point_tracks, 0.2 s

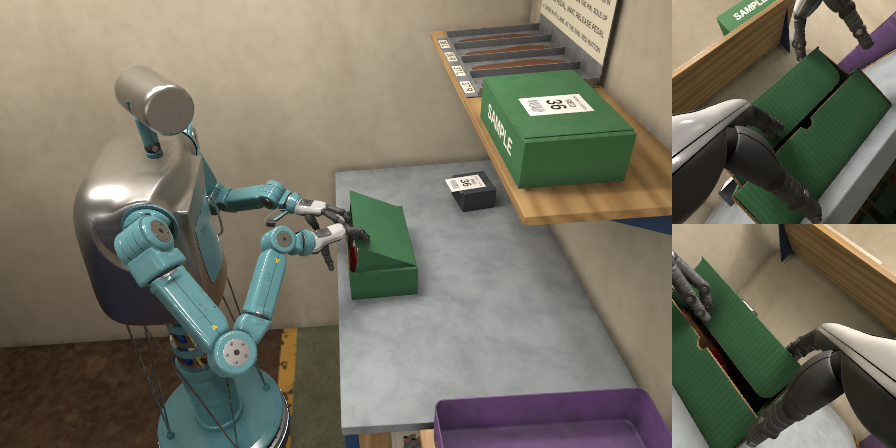R 30 75 1408, 49 55 67, 75 -66 -1, 96, tips 15 -12 123, 21 105 124, 4 106 125. L -4 24 1591, 64 73 26, -68 37 63, 96, tips 15 12 123, 21 -105 125, 4 -104 125. Base. Camera 1901, -8 -80 -60
0: (323.4, 226.3, 1.327)
1: (330.0, 265.7, 1.408)
2: (363.1, 236.8, 1.407)
3: (0.015, -0.012, 0.123)
4: (0.021, 0.105, 0.124)
5: (0.004, 0.106, 0.125)
10: (307.4, 201.3, 1.560)
11: (320.7, 237.7, 1.627)
12: (347.1, 223.7, 1.554)
13: (0.015, 0.012, 0.123)
14: (0.021, -0.105, 0.125)
15: (0.004, -0.104, 0.125)
base: (0.000, 0.000, 0.000)

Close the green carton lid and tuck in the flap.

0: (322.9, 228.2, 1.329)
1: (329.1, 267.6, 1.410)
2: (362.2, 238.8, 1.410)
3: (0.015, -0.011, 0.123)
4: (0.021, 0.104, 0.125)
10: (306.4, 202.4, 1.559)
11: (319.9, 238.7, 1.627)
12: (346.4, 224.4, 1.555)
13: (0.015, 0.012, 0.124)
14: (0.021, -0.105, 0.124)
15: (0.003, -0.107, 0.125)
